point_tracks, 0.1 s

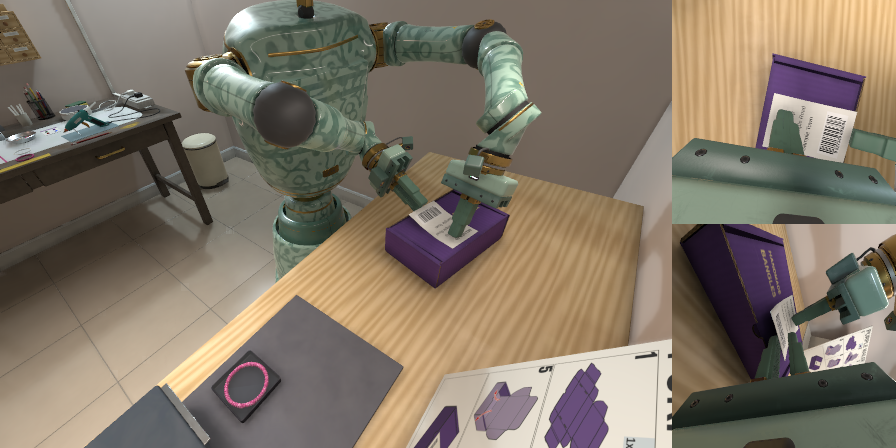R 173 -43 646, 57 75 -34, 17 -52 -84, 13. L 230 12 587, -24 88 41, -59 -47 66, 0. Base. Camera 475, -7 -77 -63
0: (381.7, 163.4, 0.687)
1: (414.2, 206.8, 0.660)
2: (420.5, 197.8, 0.632)
10: (482.7, 169.1, 0.538)
11: (451.1, 226.6, 0.594)
12: (460.0, 231.6, 0.581)
base: (0.000, 0.000, 0.000)

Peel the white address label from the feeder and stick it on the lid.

0: (378.2, 153.1, 0.681)
1: (406.8, 200.0, 0.669)
2: (414.1, 192.5, 0.640)
10: (481.9, 172.1, 0.541)
11: (450.3, 228.7, 0.598)
12: (459.3, 233.9, 0.585)
